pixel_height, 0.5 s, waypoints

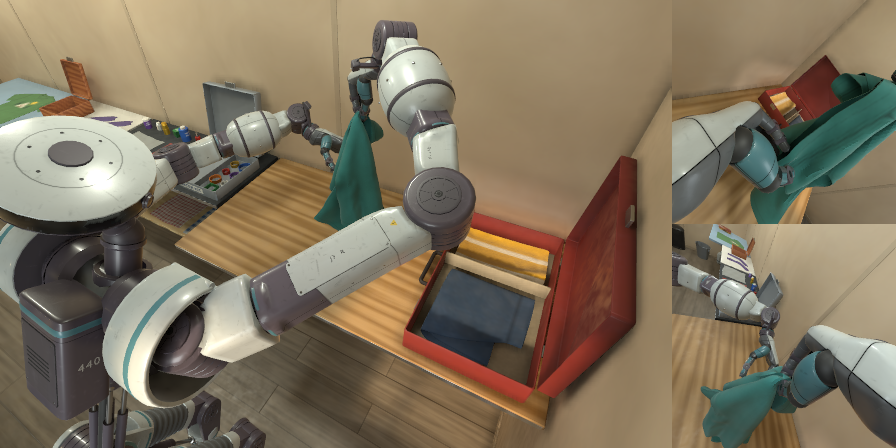R 53 486 996, -1 100 0, -41 0 91, 0, tips 21 51 151, 25 71 154, 5 65 152. L -19 696 1045, 13 32 -94, -92 -31 -23, 27, tips 21 -35 152, 30 -81 154, 6 -84 154. Base. Camera 1006, -3 67 74, 100 4 0

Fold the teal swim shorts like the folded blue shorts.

R361113521500500500500t506530486i504476490m501492496 L339166310500500500496t500499501i500502501m500504500 B500500500
